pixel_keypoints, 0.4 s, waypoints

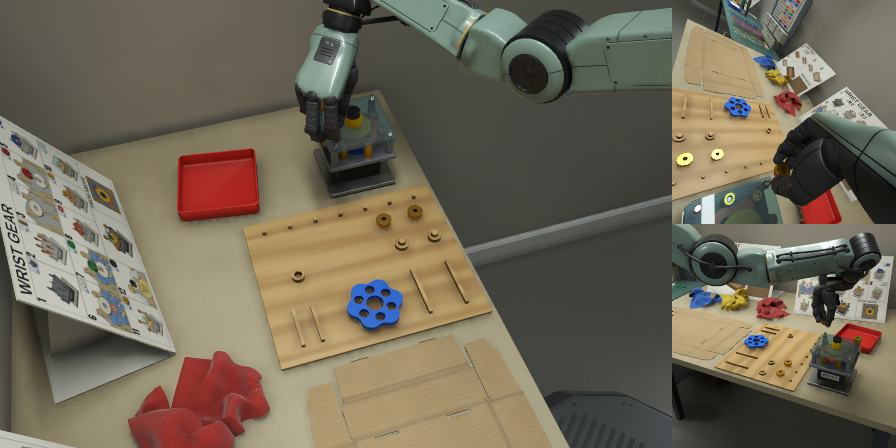R -4 -166 1157, 2 63 77, -46 69 -56, 17, tips 18 37 148, 31 72 150, 8 76 150, -13 51 67. Base. Camera 1786, -2 -63 -77

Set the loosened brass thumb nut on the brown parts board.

R508317450514398449502407459t502525491i498489496m500487494r500500500 B500500500
